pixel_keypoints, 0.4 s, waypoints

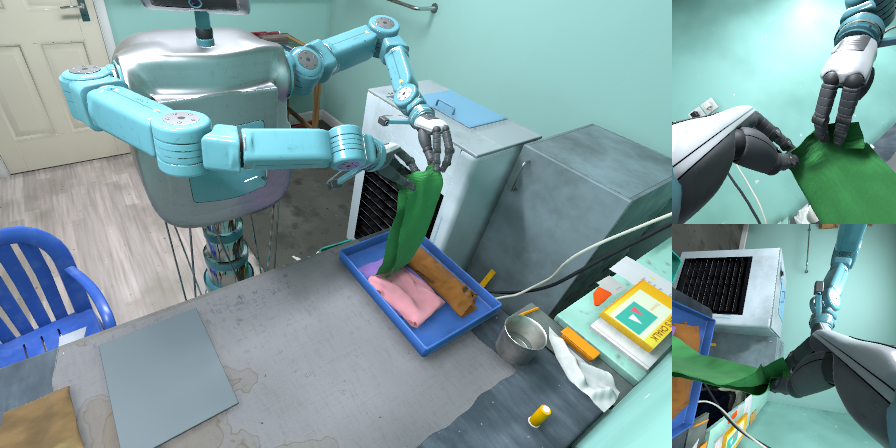R 168 -94 859, 69 59 41, 24 -73 64, 0, tips 15 38 126, 21 51 126, 2 55 128. L 234 -132 879, 12 99 -5, -32 9 94, 0, tips 17 -38 125, 23 -52 126, 2 -47 125. Base. Camera 814, 9 -77 -64

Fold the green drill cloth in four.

R536359486568421493569410499t504529487i499483492m503486493 L591316493595395497598392497t501474489i496520490m502508495
